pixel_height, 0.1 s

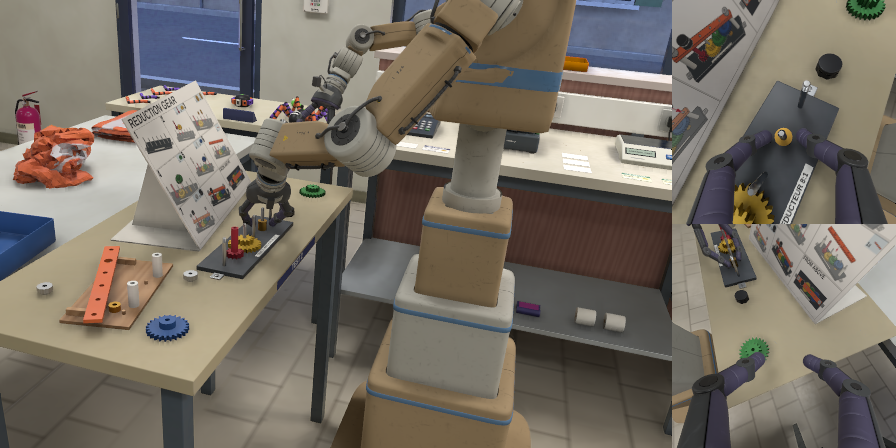R -44 459 1673, -41 77 -49, -77 0 64, 44, tips 0 -30 146, 0 30 147. L -124 563 1315, -14 83 54, 97 2 23, 28, tips 0 23 146, 0 -22 147. Base. Camera 594, 3 39 92, 100 -7 0

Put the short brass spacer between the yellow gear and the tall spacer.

R307135135500500500499t500500500i500500501 L262217038500499500499t500500500i500500500 B500500500
